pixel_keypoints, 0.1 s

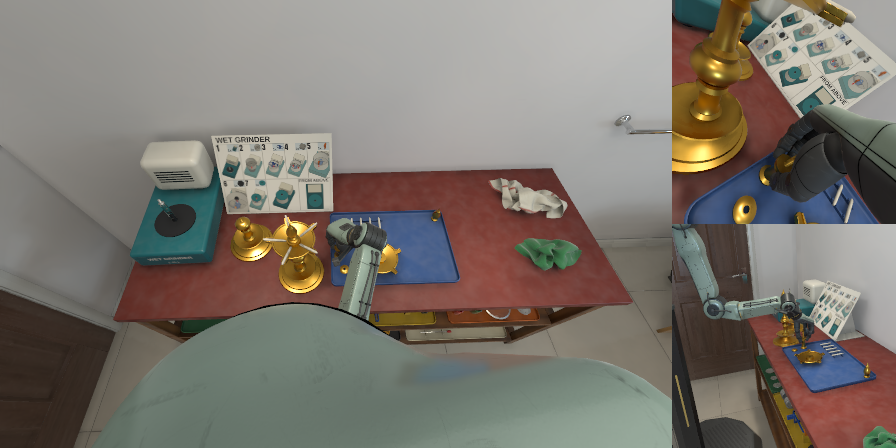R 9 83 995, 0 55 84, -51 -72 47, 20, tips 20 36 149, 31 74 150, 8 75 149, -13 48 79. Base. Head -23 57. Camera 939, 0 -55 -84

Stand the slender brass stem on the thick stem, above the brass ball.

R502506497504538501500530494t500507498i499496499m500496500r500500496
